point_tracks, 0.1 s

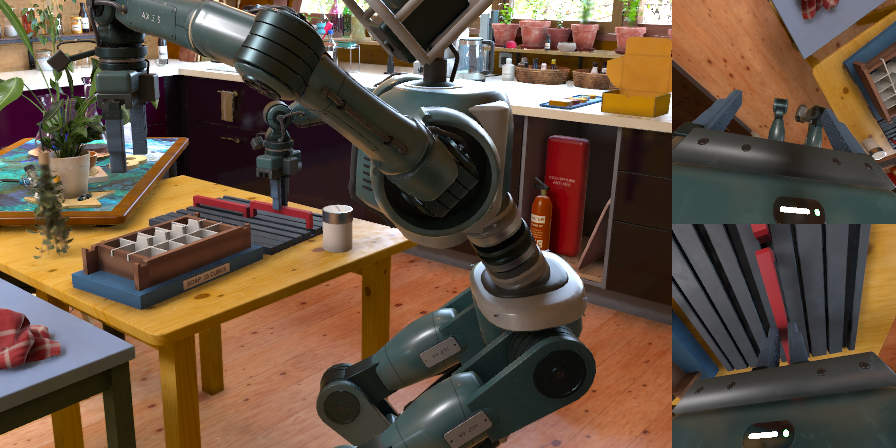R -131 -48 1861, 0 96 29, 57 -24 78, 13. L -293 -99 1124, 0 96 29, 0 -29 96, 110. Base. Camera 564, 0 -96 -29
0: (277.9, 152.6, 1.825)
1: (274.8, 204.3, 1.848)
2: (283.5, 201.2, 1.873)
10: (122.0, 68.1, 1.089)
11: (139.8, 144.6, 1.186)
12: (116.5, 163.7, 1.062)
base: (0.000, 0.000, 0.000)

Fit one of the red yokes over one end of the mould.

0: (275.7, 137.7, 1.809)
1: (274.3, 189.4, 1.837)
2: (279.8, 187.6, 1.853)
10: (122.0, 68.0, 1.089)
11: (139.9, 144.5, 1.186)
12: (116.6, 163.7, 1.062)
